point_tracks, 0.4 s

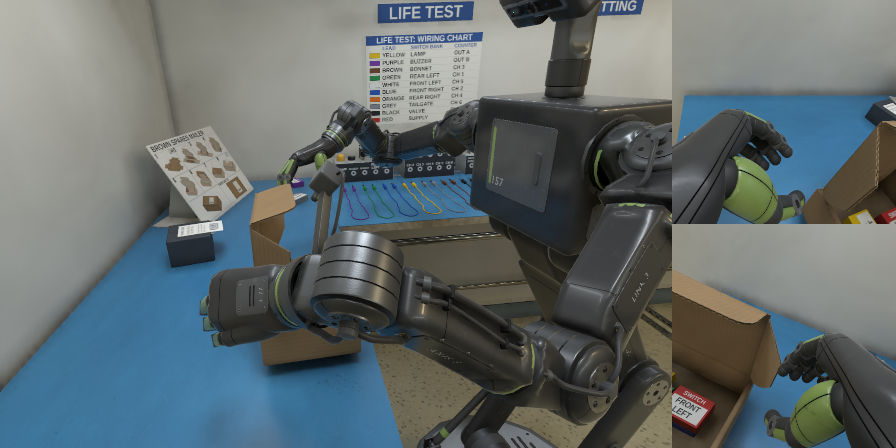R -68 -63 858, -6 100 -7, -97 -8 -22, 42, tips 15 26 123, 21 80 125, 4 85 125, -12 90 121, -27 90 109. L -101 94 486, -7 31 95, 100 -2 8, 37, tips 14 -21 124, 21 -73 125, 4 -73 125, -13 -73 122, -27 -75 109. Base. Camera 1365, -4 -93 -38
0: (307.9, 141.0, 0.866)
1: (317.9, 195.6, 0.865)
2: (290.3, 193.0, 0.851)
3: (0.015, 0.026, 0.123)
4: (0.021, 0.080, 0.125)
5: (0.004, 0.085, 0.125)
6: (-0.012, 0.090, 0.121)
7: (-0.027, 0.090, 0.109)
10: (238.2, 282.0, 0.372)
11: (277.0, 297.4, 0.488)
12: (231.0, 299.3, 0.484)
13: (0.014, -0.021, 0.124)
14: (0.021, -0.073, 0.125)
15: (0.004, -0.073, 0.125)
16: (-0.013, -0.073, 0.122)
17: (-0.027, -0.075, 0.109)
base: (0.000, 0.000, 0.000)

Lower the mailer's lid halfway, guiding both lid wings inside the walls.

0: (272.6, 149.8, 0.929)
1: (289.9, 193.9, 0.891)
2: (263.2, 195.0, 0.878)
3: (0.015, 0.021, 0.125)
4: (0.021, 0.073, 0.125)
5: (0.004, 0.076, 0.125)
6: (-0.012, 0.077, 0.121)
7: (-0.027, 0.078, 0.109)
10: (237.0, 282.7, 0.372)
11: (276.0, 297.9, 0.488)
12: (230.2, 299.8, 0.484)
13: (0.015, -0.021, 0.124)
17: (-0.027, -0.076, 0.109)
